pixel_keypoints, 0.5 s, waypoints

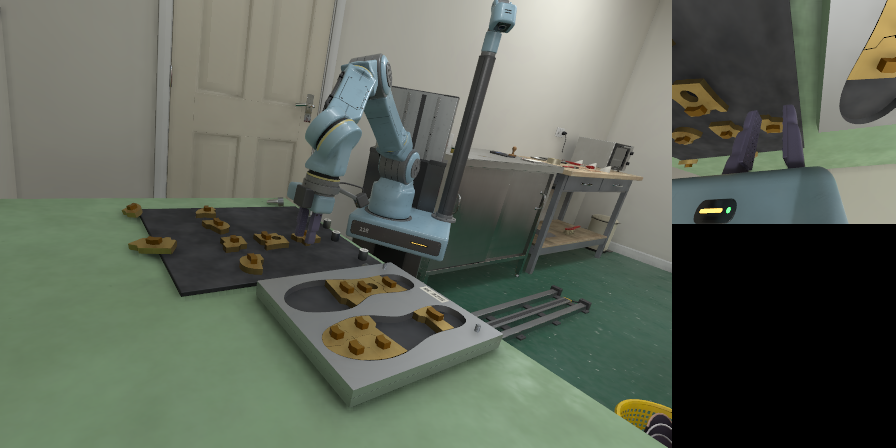R -52 23 733, -24 94 24, 59 34 -73, 27. Camera 336, 17 -94 -31

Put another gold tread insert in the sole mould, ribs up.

R418410570398489557408500561
